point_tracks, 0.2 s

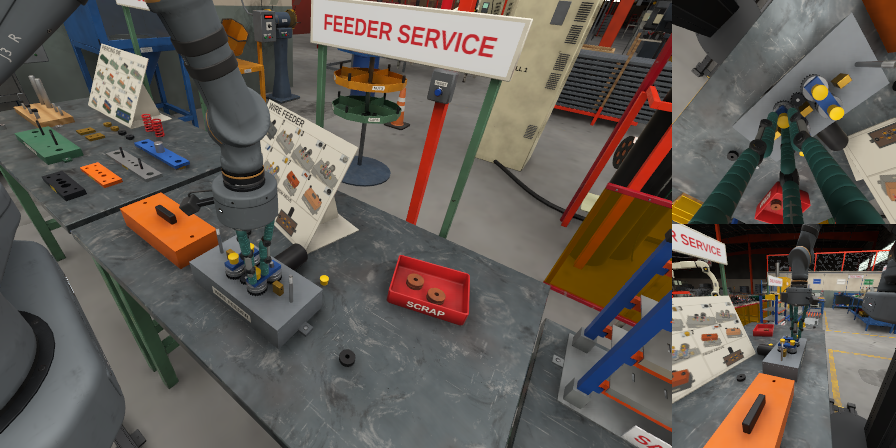R -157 91 622, -7 80 60, -80 -40 45, 20. Base. Camera 1385, 7 -80 -60
0: (248.5, 220.4, 0.550)
1: (261.4, 274.9, 0.613)
2: (247.5, 265.3, 0.631)
base: (0.000, 0.000, 0.000)

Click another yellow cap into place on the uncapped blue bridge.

0: (248.3, 219.6, 0.549)
1: (263.5, 275.7, 0.609)
2: (245.3, 263.3, 0.633)
